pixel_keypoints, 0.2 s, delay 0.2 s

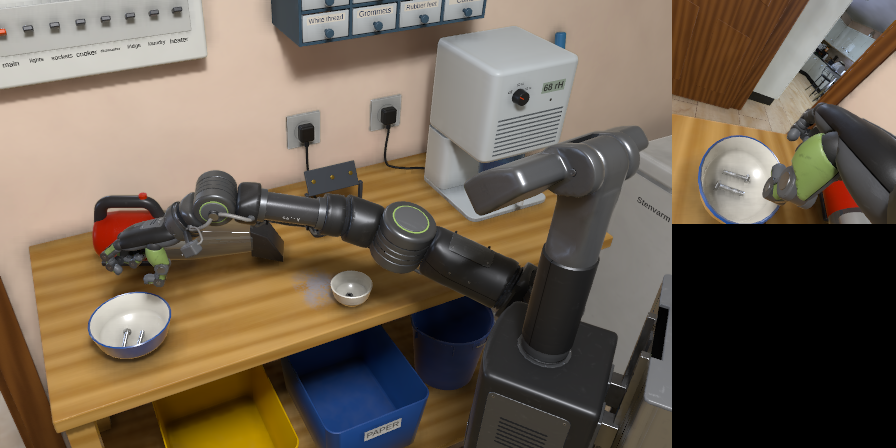R -337 90 1068, -25 84 48, -96 -29 2, 23, tips 18 24 98, 19 77 98, 7 50 70, -12 46 63, -26 43 58. Camera 1722, 1 -81 -58

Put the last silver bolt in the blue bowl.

R306487499311584499287573499t500500500i500499500m500500500r500500500l500500500
